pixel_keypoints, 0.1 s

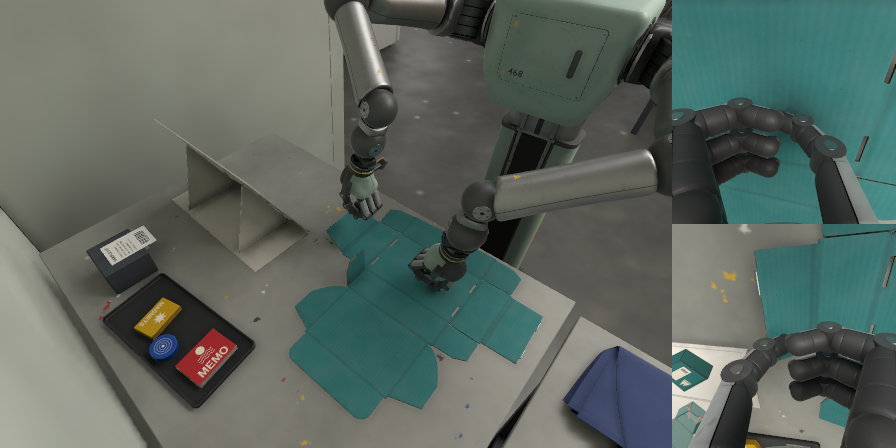R 42 -39 1007, -11 60 79, 74 58 -34, 0, tips 0 0 145, 23 11 108, 0 12 109, -23 11 108. L 235 142 930, -7 55 83, 72 60 -35, 0, tips 0 -2 143, 23 -11 108, 0 -11 108, -23 -11 108. Base. Camera 1583, -3 -70 -71

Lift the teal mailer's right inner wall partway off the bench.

R508413513505464506511468503t500501500i500500500m500501501r500500500 L609556514603598508590582516t500529510i500500500m500500500r500500500
